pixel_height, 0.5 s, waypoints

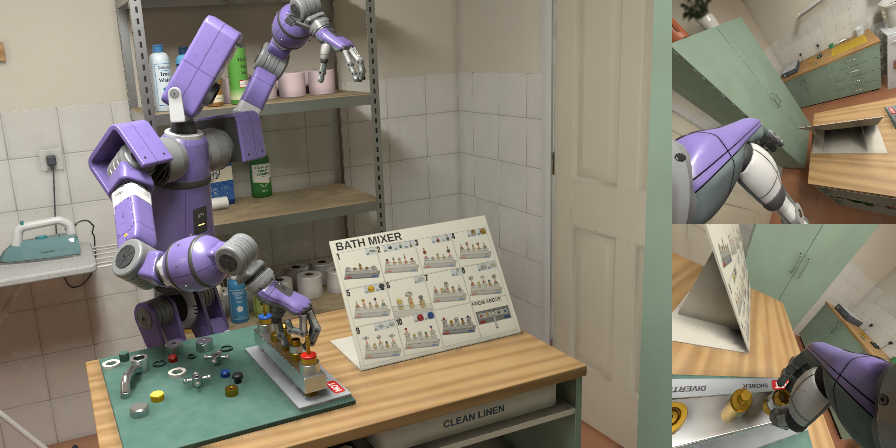R -122 593 1399, 0 100 0, 98 0 -17, 30, tips 15 24 124, 23 70 125, 6 69 125, -10 41 66. L 2 88 2011, 0 100 0, -84 0 55, 96, tips 15 12 123, 21 -106 124, 4 -106 125, -13 -107 122. Base. Camera 704, -2 24 97, 100 7 0

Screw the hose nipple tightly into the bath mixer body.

R306340104500500500499t500500500i500500500m500500500r500500500 L338077616 B500500500
